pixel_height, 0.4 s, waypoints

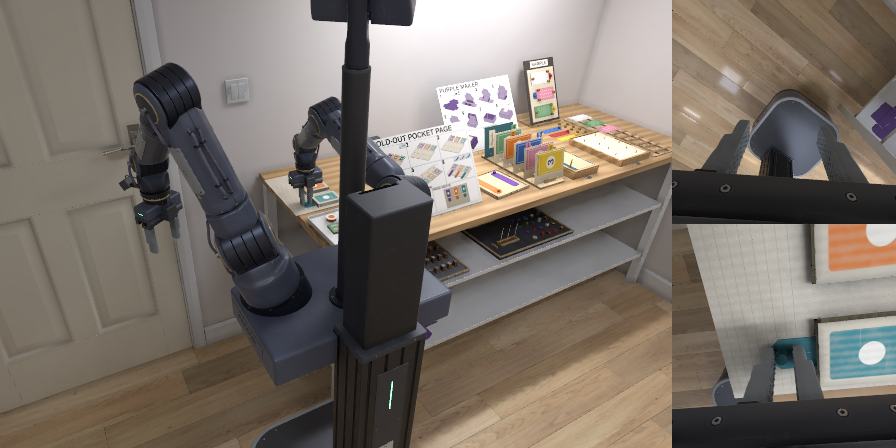R -91 926 1611, 0 100 -1, 89 0 46, 17. L -418 744 1084, 0 100 0, 47 0 88, 65. Base. Camera 945, 1 53 84, 100 -2 0

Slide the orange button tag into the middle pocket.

R324186125500498500500 L164240201500500500500 B500500500
